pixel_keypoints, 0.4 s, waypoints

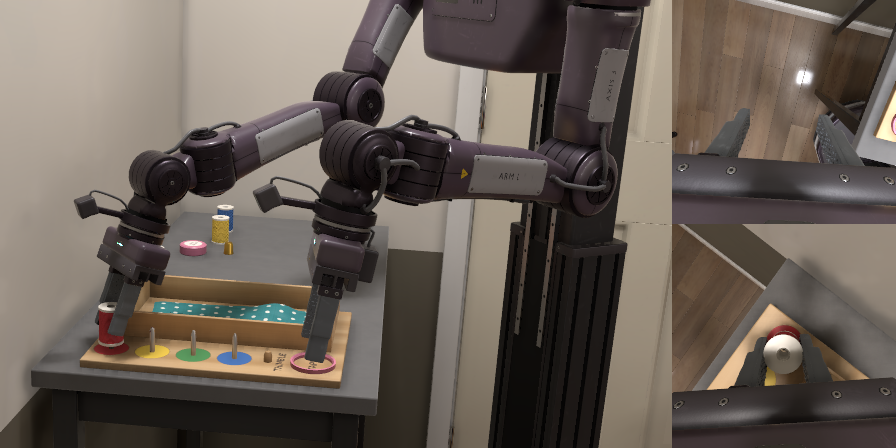R -308 133 1270, -33 94 3, -61 -24 76, 32. L -24 126 1025, -23 96 16, -8 -18 98, 70. Base. Camera 522, 6 -97 -26

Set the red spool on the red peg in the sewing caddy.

R304530502283662504269646500 L503514500475651500480688500 B500500500
